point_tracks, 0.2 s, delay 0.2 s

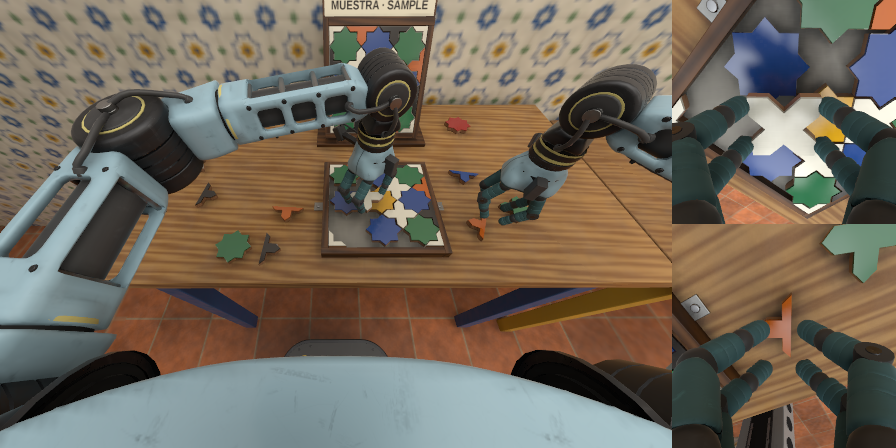R 329 -29 460, 0 54 84, 90 36 -24, 20, tips 19 -18 131, 19 18 131, -19 18 131, -19 -18 131. L 64 -64 482, 0 54 84, 71 -60 38, 50, tips 19 33 131, 19 -33 131, -19 -33 131, -19 33 131. Base. Head 0 57. Camera 440, 0 -54 -84
0: (540.3, 164.3, 0.359)
1: (485.0, 205.3, 0.464)
2: (505.8, 212.1, 0.455)
3: (0.019, -0.018, 0.131)
4: (0.019, 0.018, 0.131)
5: (-0.019, 0.018, 0.131)
6: (-0.019, -0.018, 0.131)
10: (372.7, 147.6, 0.381)
11: (375.1, 184.7, 0.495)
12: (353.8, 202.5, 0.469)
13: (0.019, 0.033, 0.131)
14: (0.019, -0.033, 0.131)
15: (-0.019, -0.033, 0.131)
16: (-0.019, 0.033, 0.131)
base: (0.000, 0.000, 0.000)
head: (-0.001, 1.000)

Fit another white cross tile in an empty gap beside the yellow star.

0: (532.1, 171.1, 0.370)
1: (479.9, 209.6, 0.476)
2: (500.2, 216.3, 0.467)
3: (0.019, -0.018, 0.132)
10: (368.7, 135.0, 0.402)
11: (369.8, 175.1, 0.514)
12: (353.6, 188.1, 0.492)
13: (0.019, 0.025, 0.129)
14: (0.019, -0.019, 0.128)
15: (-0.019, -0.019, 0.128)
16: (-0.019, 0.020, 0.128)
head: (-0.004, 1.000)
